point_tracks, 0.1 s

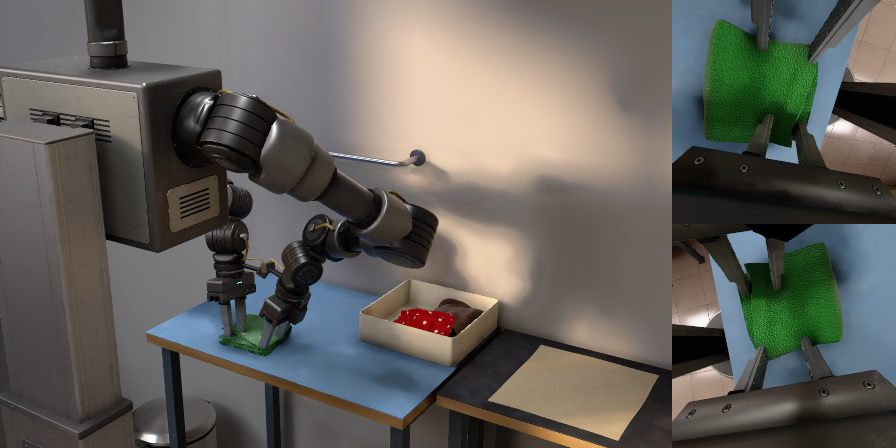R -138 247 1807, -33 80 51, 56 -27 79, 46. L -225 233 1848, 7 99 13, -57 14 -81, 32. Base. Camera 1640, -1 -95 -32
0: (288.2, 295.0, 1.746)
1: (262.0, 342.4, 1.781)
2: (280.8, 330.8, 1.833)
10: (229.6, 275.0, 1.833)
11: (226.1, 330.8, 1.828)
12: (241.7, 325.1, 1.869)
base: (0.000, 0.000, 0.000)

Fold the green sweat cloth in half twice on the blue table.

0: (288.2, 295.0, 1.746)
1: (262.0, 342.4, 1.781)
2: (280.8, 330.9, 1.833)
10: (230.3, 275.0, 1.836)
11: (227.7, 330.4, 1.833)
12: (241.2, 325.6, 1.869)
